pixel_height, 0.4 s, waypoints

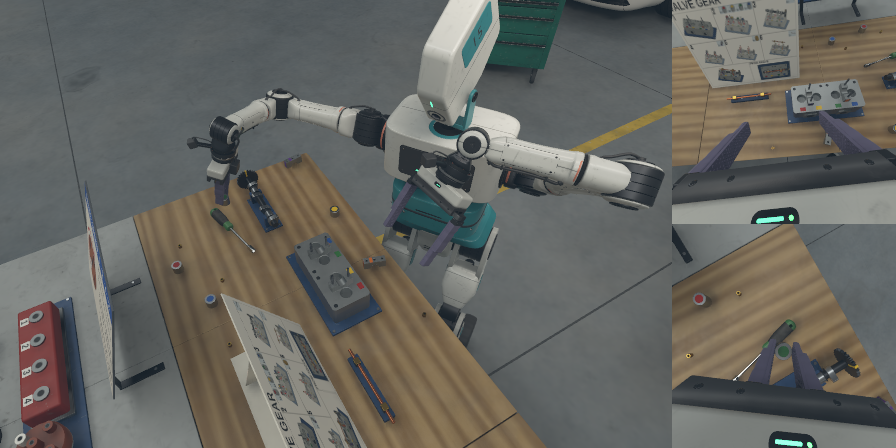R -397 915 977, -26 96 5, 18 0 98, 30. L 127 766 648, -49 82 -29, -51 0 86, 128. Base. Camera 1025, -4 73 68, 100 5 0

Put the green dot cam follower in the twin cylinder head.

R240202133500441499471 L406240259500501500500
